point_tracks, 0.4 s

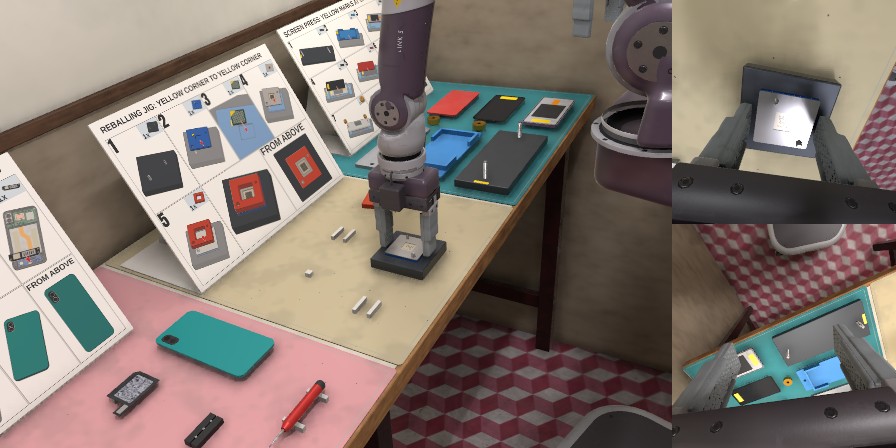R 443 -341 1062, 11 85 51, -73 42 -54, 94. L 112 26 979, 12 86 50, 84 18 -51, 63. Base. Camera 570, -11 -85 -51
0: (604.7, -55.9, 1.001)
1: (613.8, 12.8, 1.092)
2: (579.5, 29.2, 1.031)
10: (401.7, 170.6, 0.919)
11: (431.2, 245.1, 0.958)
12: (383.1, 234.6, 1.000)
base: (0.000, 0.000, 0.000)

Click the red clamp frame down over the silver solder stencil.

0: (604.6, -55.9, 1.001)
1: (613.7, 12.8, 1.092)
2: (579.4, 29.3, 1.031)
10: (401.1, 163.5, 0.915)
11: (430.7, 238.6, 0.955)
12: (382.4, 228.4, 0.997)
